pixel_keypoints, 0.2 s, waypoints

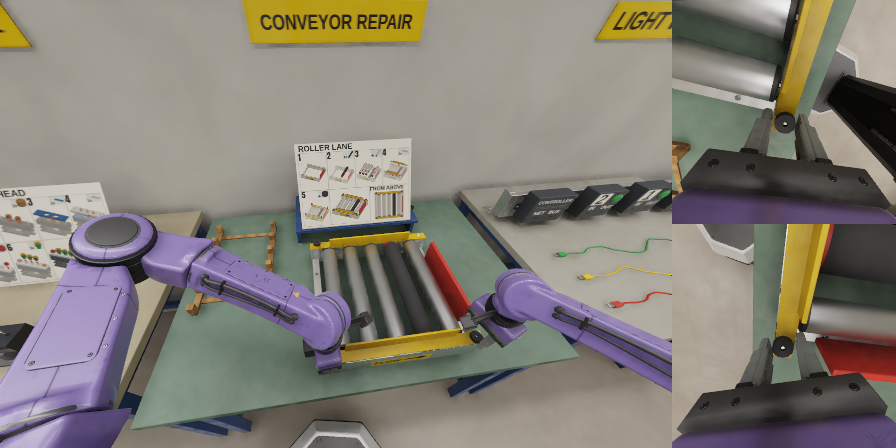R 356 282 568, 0 72 69, -43 -62 65, 34. L -21 316 532, 0 73 69, 20 67 -71, 34. Base. Camera 687, 0 -73 -69

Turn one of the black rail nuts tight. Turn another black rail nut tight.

R663632500651667525626661476 L489668499502705519478687480 B500500500
